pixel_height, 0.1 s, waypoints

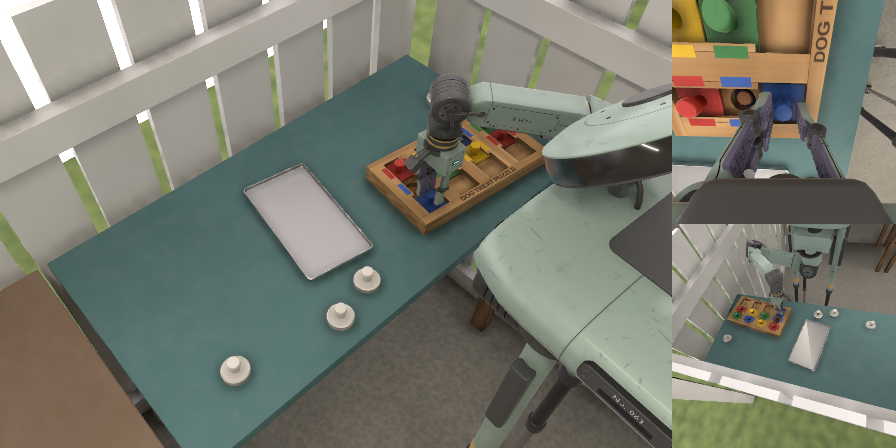R 203 930 841, 0 100 1, 59 0 -81, 28. Base. Camera 996, 0 78 63, 100 0 0

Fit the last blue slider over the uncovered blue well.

R431190067499502500490 B501500500
